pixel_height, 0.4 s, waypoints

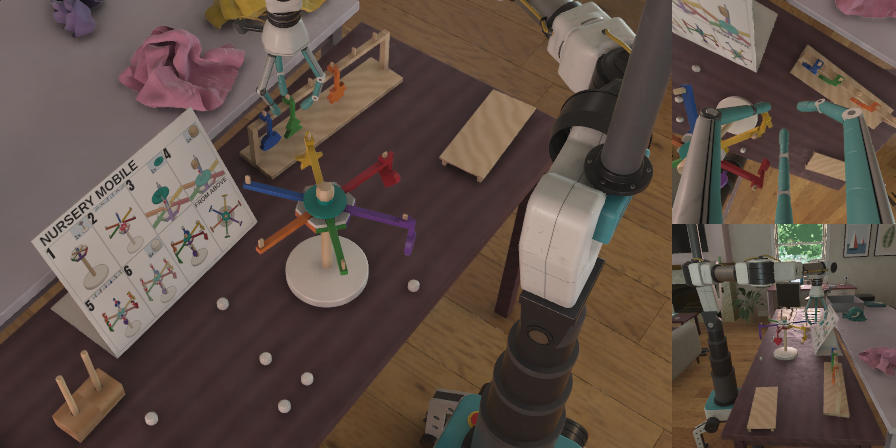R -100 1307 1301, -1 100 -1, 67 1 74, 47, tips 0 -30 200, 26 15 199, -26 15 200. Base. Camera 1574, -1 79 61, 100 1 0

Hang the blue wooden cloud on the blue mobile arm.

R277095245501574501501t500500500i500500500m500500500 B500500500
